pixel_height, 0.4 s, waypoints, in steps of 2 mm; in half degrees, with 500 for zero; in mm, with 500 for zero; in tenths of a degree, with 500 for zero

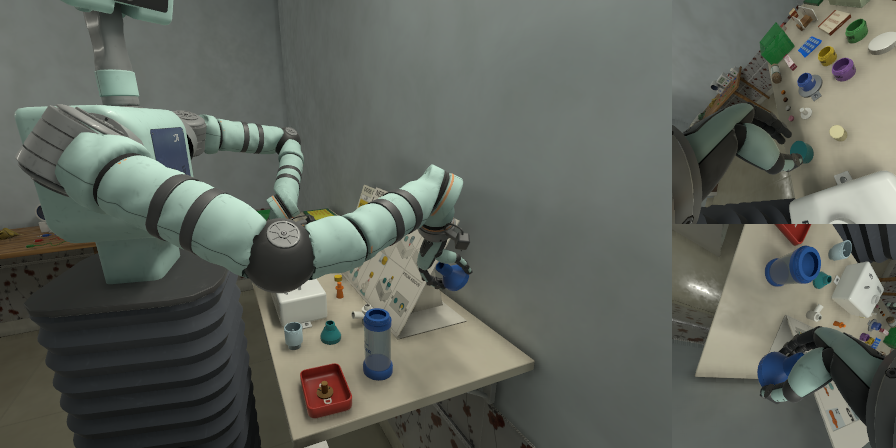R 217 310 614, 72 67 20, -69 63 36, 47, tips 13 9 105, 18 68 105, 3 69 106. L -188 394 953, 0 100 -1, 54 -1 -84, 26, tips 13 -20 104, 17 -59 105, 3 -59 105. Base. Camera 1403, -1 30 95, 100 4 0

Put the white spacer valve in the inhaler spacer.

R452276547500500500486t502523496i499486498m500491498 L274256487500442500501t500500500i500500500m500500500
